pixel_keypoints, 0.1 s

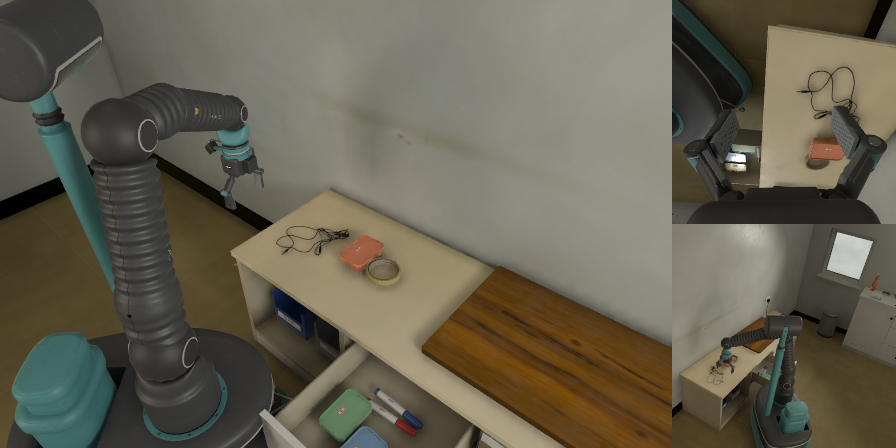R -231 -68 1232, 4 79 61, 54 -53 65, 96. Camera 1282, -4 -79 -61

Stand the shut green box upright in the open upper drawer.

done
